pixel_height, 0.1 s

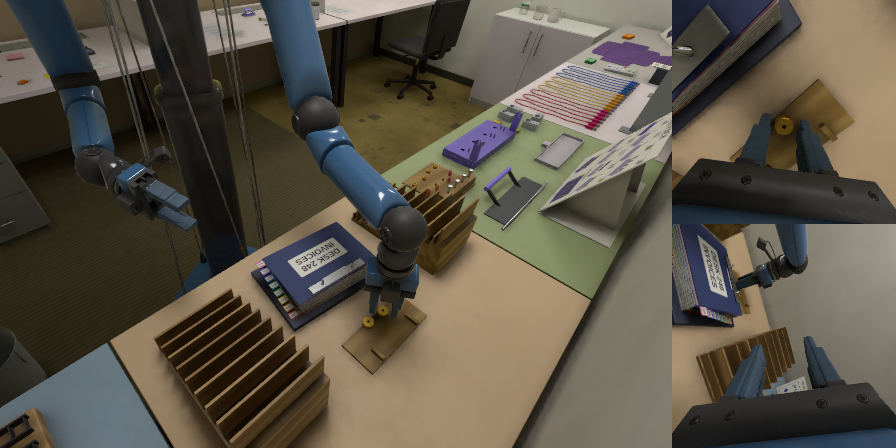R -258 448 491, 88 10 -47, 3 -99 -15, 50. L 130 623 420, 0 100 0, 99 0 -16, 34. Base. Camera 656, 3 68 73, 100 -5 0

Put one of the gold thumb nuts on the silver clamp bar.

R182213208 L382309022500500500500 B500500500
